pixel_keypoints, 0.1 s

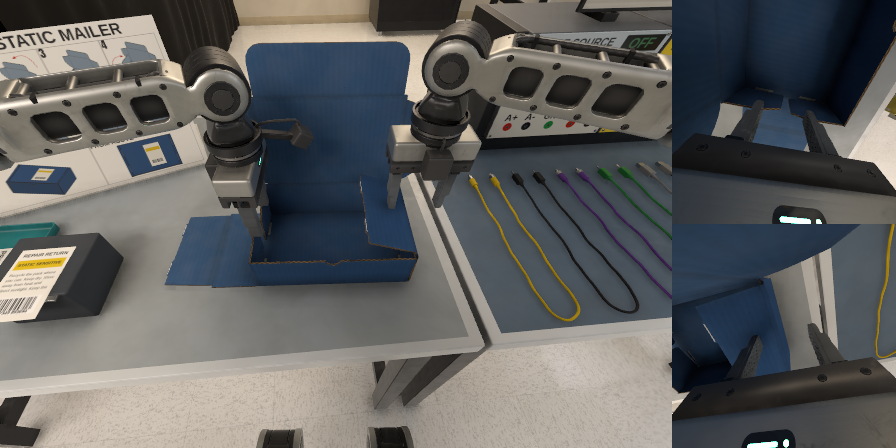R 128 -40 467, 0 65 76, 100 -2 2, 65. L -126 -17 471, 1 64 77, 1 77 -64, 56. Base. Head -1 50. Camera 434, 0 -65 -76

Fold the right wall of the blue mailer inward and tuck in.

R583374520539469517595467516 L404402519418520510427465517 B500500500 E500500
